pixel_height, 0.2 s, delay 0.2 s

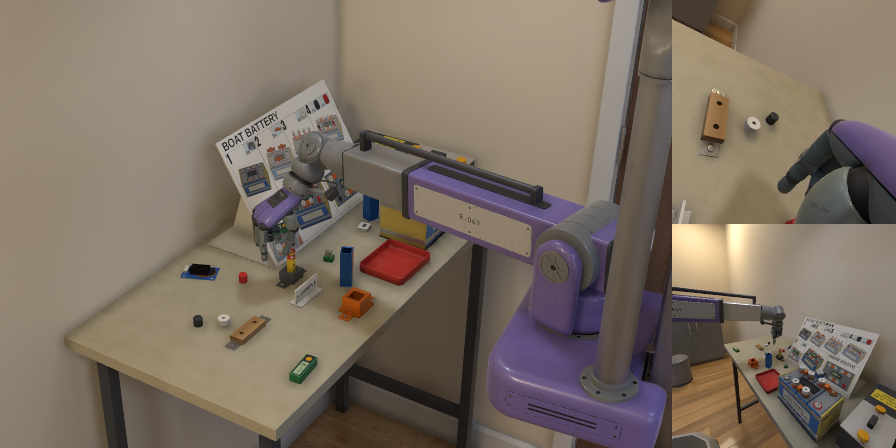R -120 1143 1843, 1 100 1, -89 1 -46, 15, tips 15 24 122, 15 71 123, 6 36 87, -9 31 78, -18 32 70. Base. Camera 1245, 0 50 86, 100 0 0

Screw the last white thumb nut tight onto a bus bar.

R238280079499463500501t500500500i500500500m500500500r500500499l500500500 B500500500
